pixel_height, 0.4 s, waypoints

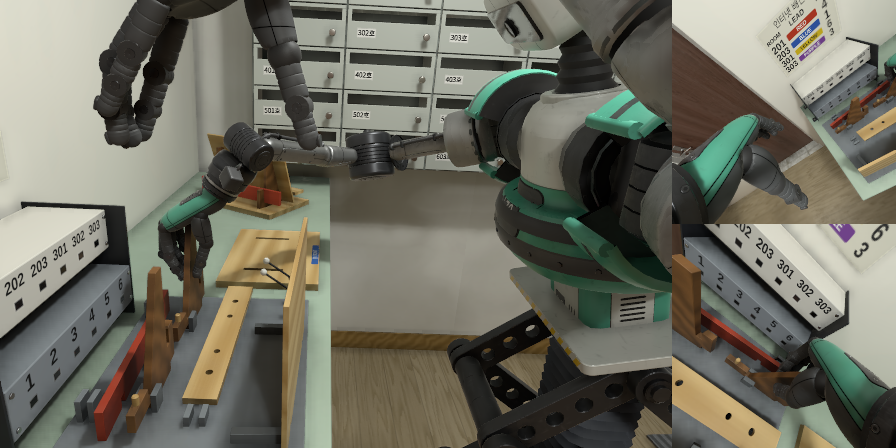R -221 330 697, 4 100 -1, -99 4 -11, 5, tips 15 35 124, 21 56 126, 4 55 125, -13 53 122, -27 53 109. L -76 48 330, 1 100 0, 100 -1 -1, 96, tips 15 12 123, 21 -106 124, 4 -106 125, -13 -107 122, -28 -104 102. Base. Camera 423, 2 32 95, 100 -5 0

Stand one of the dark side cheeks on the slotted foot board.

R187254120500500500495t501517494i499490496m500497499r501496498l500498500 B500500500
